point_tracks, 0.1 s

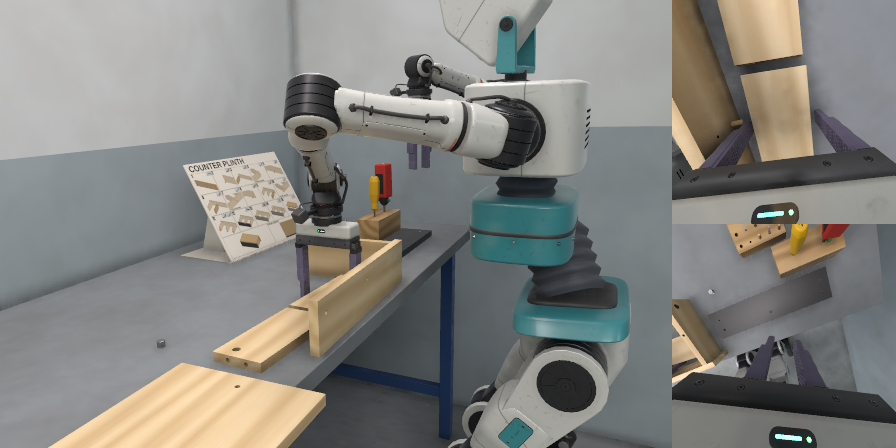R 230 -165 1518, 3 98 22, 83 -15 54, 36. L -14 158 1186, 3 98 21, -87 -8 48, 112. Base. Camera 420, -3 -98 -21
0: (418.3, 118.9, 1.492)
1: (410.7, 164.2, 1.503)
2: (425.8, 162.3, 1.534)
10: (326.6, 242.3, 1.160)
11: (302.7, 292.2, 1.217)
12: (355.9, 300.7, 1.154)
base: (0.000, 0.000, 0.000)

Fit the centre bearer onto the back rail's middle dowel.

0: (418.3, 119.0, 1.493)
1: (410.8, 164.2, 1.504)
2: (425.9, 162.4, 1.534)
10: (326.7, 242.3, 1.160)
11: (310.5, 293.4, 1.208)
12: (347.5, 299.5, 1.164)
